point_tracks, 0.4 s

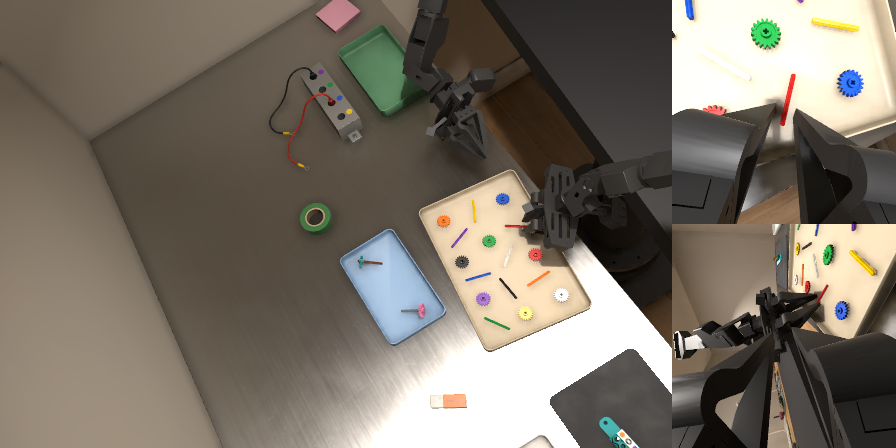R 266 -132 1208, 56 79 -25, -8 35 93, 18. L 354 1 1226, -26 34 90, 13 -92 38, 18. Camera 1188, -23 -40 -89
0: (442.7, 100.5, 1.239)
1: (485.5, 145.2, 1.191)
2: (479.5, 154.7, 1.226)
10: (565.8, 199.7, 1.117)
11: (528.2, 214.4, 1.233)
12: (527.8, 233.3, 1.219)

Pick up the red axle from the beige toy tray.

0: (442.7, 100.4, 1.239)
1: (485.4, 145.1, 1.191)
2: (479.4, 154.6, 1.226)
10: (565.6, 199.8, 1.117)
11: (528.1, 215.9, 1.232)
12: (527.7, 231.6, 1.220)
